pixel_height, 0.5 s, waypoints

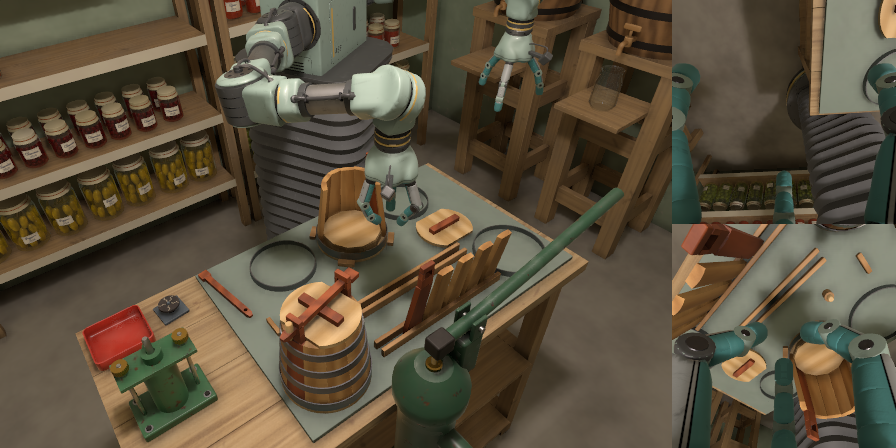R 76 588 716, 0 100 1, -78 -1 62, 34, tips 0 -25 146, 22 12 147, -21 12 146. L 405 580 1172, 0 100 0, -47 0 -88, 142, tips 0 82 147, 71 -41 147, -71 -41 147. Base. Camera 856, -3 65 76, 100 4 0

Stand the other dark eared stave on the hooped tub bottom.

R423250248498531499501t500500500i500500500m500500500 L506091276500500500500 B500500500
